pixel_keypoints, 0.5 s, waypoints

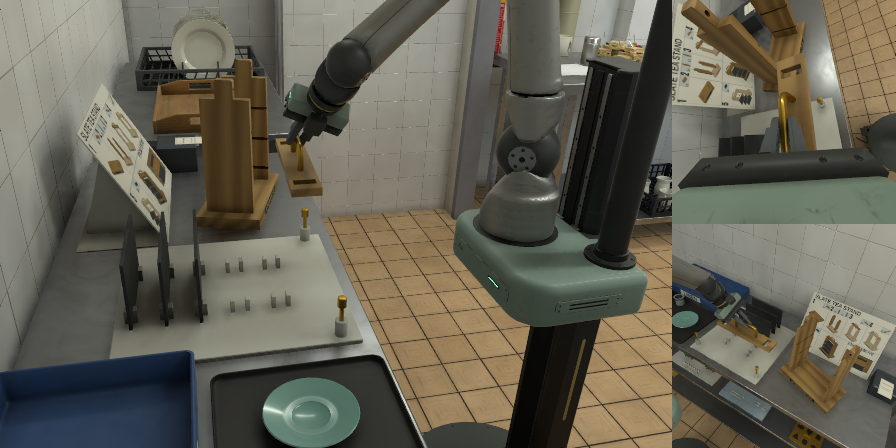R -77 -163 1166, -44 45 78, 89 28 35, 11. Base. Camera 650, 2 -89 -45

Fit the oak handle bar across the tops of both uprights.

R454200562430256564439262559 B500500500
